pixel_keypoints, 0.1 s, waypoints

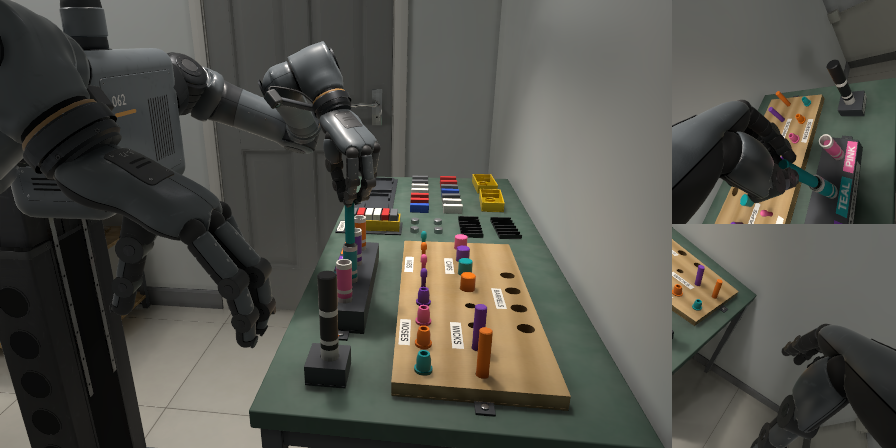R -118 65 410, 3 94 34, 99 3 -17, 96, tips 17 -13 122, 29 106 123, 6 107 125, -18 107 121. L 20 -47 825, 3 94 34, -58 -26 77, 6, tips 17 -34 123, 24 -56 124, 6 -57 124, -13 -42 57. Base. Camera 412, -3 -94 -34

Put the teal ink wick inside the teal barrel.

R333401499 L509386519507491514515495521t502482494i499509497m500509496r500501501 B500500500
